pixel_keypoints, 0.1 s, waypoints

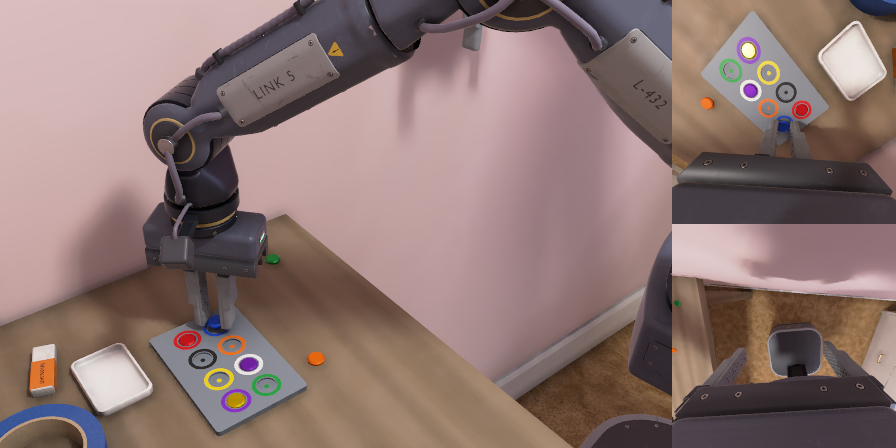R 204 -246 902, 0 82 57, 69 -41 60, 110. L -128 94 764, -1 82 57, -98 -11 14, 17. Camera 1299, 1 -82 -57

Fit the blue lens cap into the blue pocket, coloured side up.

R675099500632225500689187500 L367495503365632502392638503
